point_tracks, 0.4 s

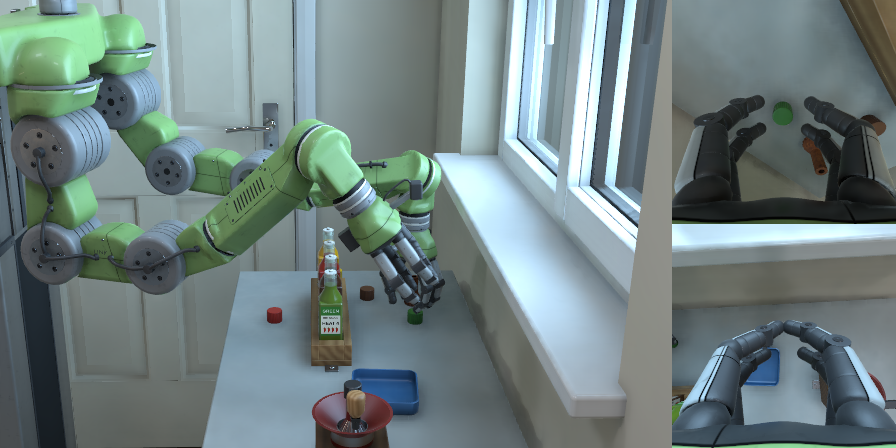R 126 87 1242, 61 75 25, 0 32 -95, 0, tips 18 -6 146, 18 7 145, -18 24 146, -18 -24 146. L 146 147 1641, -1 95 32, -73 -22 65, 43, tips 18 29 147, 18 -30 147, -18 -30 147, -18 30 147. Base. Camera 719, 1 -95 -32
0: (371.9, 220.8, 1.212)
1: (419.6, 279.3, 1.252)
2: (420.8, 284.5, 1.233)
3: (0.018, -0.006, 0.146)
4: (0.018, 0.007, 0.145)
5: (-0.018, 0.024, 0.146)
6: (-0.018, -0.024, 0.146)
10: (411.9, 240.7, 1.602)
11: (397.2, 293.9, 1.661)
12: (422.5, 303.0, 1.620)
13: (0.018, 0.029, 0.147)
14: (0.018, -0.030, 0.147)
15: (-0.018, -0.030, 0.147)
16: (-0.018, 0.030, 0.147)
base: (0.000, 0.000, 0.000)

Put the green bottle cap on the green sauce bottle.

0: (372.0, 220.9, 1.212)
1: (419.6, 279.4, 1.252)
2: (420.9, 284.6, 1.233)
3: (0.018, -0.004, 0.145)
4: (0.018, 0.005, 0.144)
5: (-0.018, 0.023, 0.146)
10: (411.3, 248.3, 1.605)
11: (396.5, 301.1, 1.664)
12: (421.9, 310.5, 1.623)
13: (0.018, 0.030, 0.147)
